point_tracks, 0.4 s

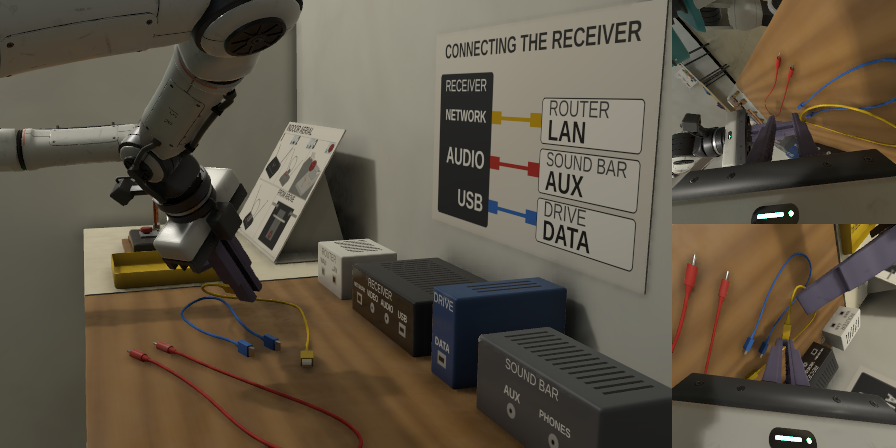R -118 86 984, 32 66 68, 38 -75 55, 7. L -194 42 1012, 36 68 -64, 26 58 77, 30. Camera 338, 0 -98 -18
0: (208.2, 228.6, 0.902)
1: (242.5, 295.1, 0.976)
2: (251.3, 279.2, 0.991)
10: (175.7, 196.5, 1.089)
11: (202.0, 263.6, 1.031)
12: (187.2, 243.5, 0.993)

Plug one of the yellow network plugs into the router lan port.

0: (201.4, 233.4, 0.902)
1: (234.0, 290.5, 0.989)
2: (239.0, 277.8, 0.999)
10: (189.6, 212.4, 1.102)
11: (216.4, 279.7, 1.045)
12: (202.3, 260.5, 1.006)
